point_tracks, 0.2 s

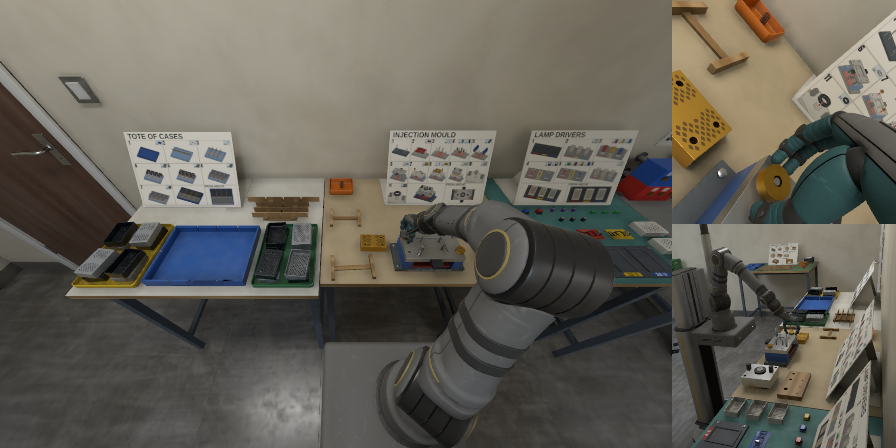R 236 38 751, 0 68 74, -5 -74 67, 35, tips 13 15 104, 20 62 105, 5 63 105. Base. Head 0 48. Camera 674, 0 -67 -74
0: (414.9, 208.3, 0.662)
1: (407.7, 240.7, 0.732)
2: (403.4, 228.1, 0.769)
3: (0.013, 0.015, 0.104)
4: (0.020, 0.062, 0.105)
5: (0.005, 0.063, 0.105)
base: (0.000, 0.000, 0.000)
head: (0.000, 0.837)

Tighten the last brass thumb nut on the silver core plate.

0: (415.2, 208.1, 0.662)
1: (410.6, 239.6, 0.735)
2: (400.4, 228.3, 0.767)
head: (0.002, 0.839)
